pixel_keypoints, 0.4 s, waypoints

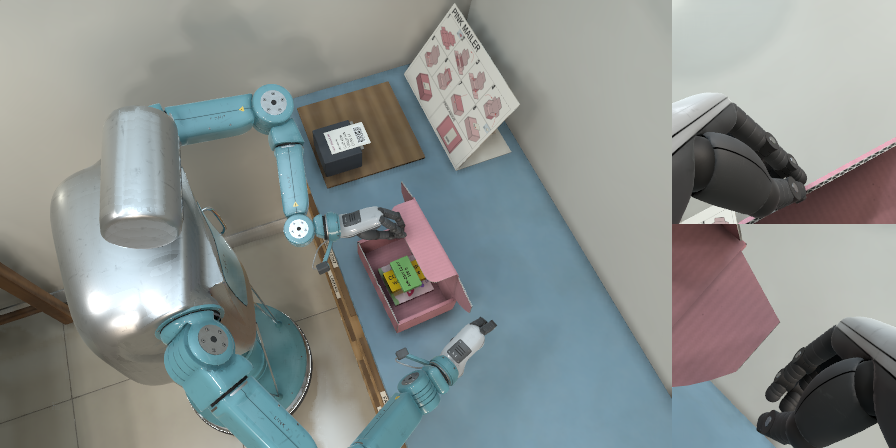R 322 236 1220, 56 -9 82, 53 -73 -44, 10, tips 15 34 124, 21 59 126, 4 59 125. L 140 20 1218, 82 28 50, -56 58 60, 0, tips 14 -42 124, 21 -51 126, 4 -49 125. Base. Camera 1354, -4 -44 -90

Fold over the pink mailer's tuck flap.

R622677500637664501648649499t500499500i500500500m500500500 L504461532543486535547478536t501497499i500502499m500499500 B500500500
